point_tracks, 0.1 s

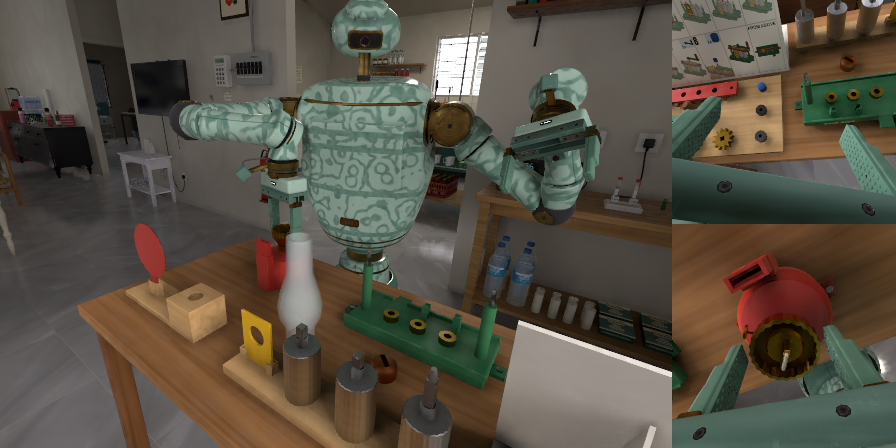R -114 10 751, -2 94 35, -66 -27 70, 71. L 339 -73 548, -38 83 -41, -65 9 76, 110. Base. Camera 1196, 2 -94 -35
0: (282.0, 174.4, 0.710)
1: (295.8, 233.3, 0.719)
2: (273.1, 222.0, 0.783)
10: (550.6, 125.9, 0.598)
11: (501.9, 184.9, 0.597)
12: (591.4, 169.7, 0.499)
base: (0.000, 0.000, 0.000)

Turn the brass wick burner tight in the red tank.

0: (282.1, 174.2, 0.710)
1: (302.4, 230.0, 0.737)
2: (266.4, 224.3, 0.766)
